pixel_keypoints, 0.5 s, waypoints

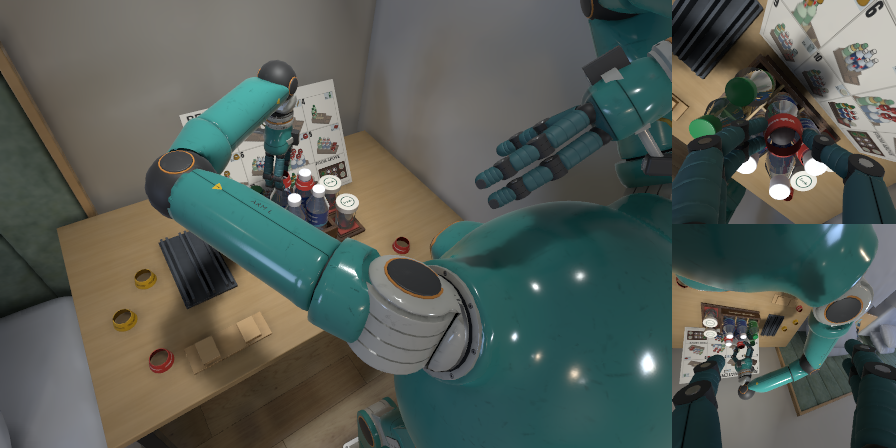R 186 -66 416, -69 41 60, -44 42 -80, 126, tips 0 -75 146, 12 74 147, -12 74 147. L -128 -111 870, -9 65 75, 21 -73 65, 37, tips 0 28 145, 12 -25 146, -12 -27 146. Base. Camera 775, 9 -66 -75

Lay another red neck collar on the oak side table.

R790311500t500500500i500500500m500500500 L466365450467423450462441461t500495499i500503499m500506499 B500500500
